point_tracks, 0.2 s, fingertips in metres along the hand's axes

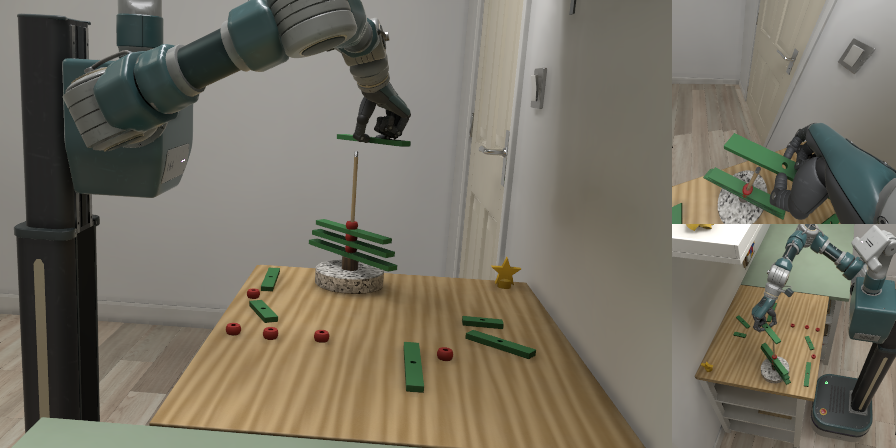R 70 -153 1318, -23 89 39, 75 -9 65, 10, tips 17 28 106, 18 63 108, 7 44 67, -10 42 59, -22 40 54. Base. Camera 409, 5 -98 -21
0: (387.3, 83.6, 1.271)
1: (365.5, 143.9, 1.308)
2: (376.9, 143.7, 1.328)
3 thumb: (0.017, 0.028, 0.106)
4 index: (0.018, 0.063, 0.108)
5 middle: (0.007, 0.044, 0.067)
6 ring: (-0.010, 0.042, 0.059)
7 little: (-0.022, 0.040, 0.054)
base: (0.000, 0.000, 0.000)

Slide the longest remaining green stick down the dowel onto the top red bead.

0: (378.8, 86.6, 1.280)
1: (358.2, 146.4, 1.319)
2: (368.8, 145.9, 1.337)
3 thumb: (0.017, 0.029, 0.106)
4 index: (0.019, 0.059, 0.106)
7 little: (-0.021, 0.041, 0.054)
